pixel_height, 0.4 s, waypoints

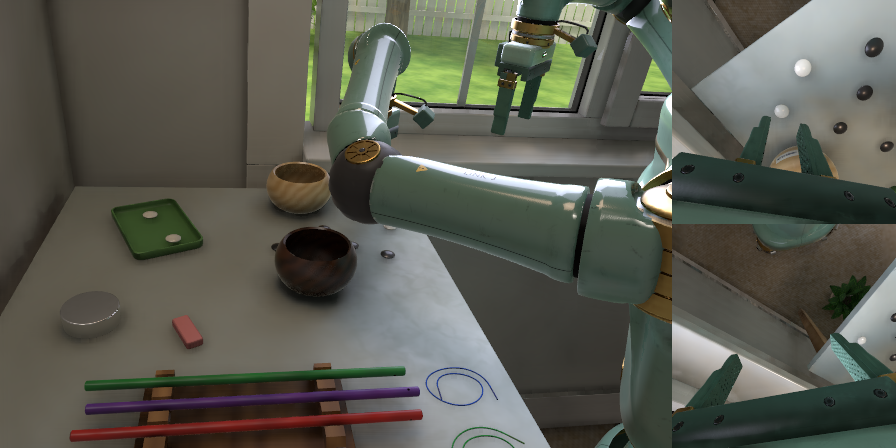R 312 262 889, 0 100 0, -59 0 -81, 110. L 75 380 851, -2 100 1, -58 0 -81, 34. Camera 437, 4 48 88, 100 -8 0

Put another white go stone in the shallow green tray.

R512117175500500500500 L361204016500500498500
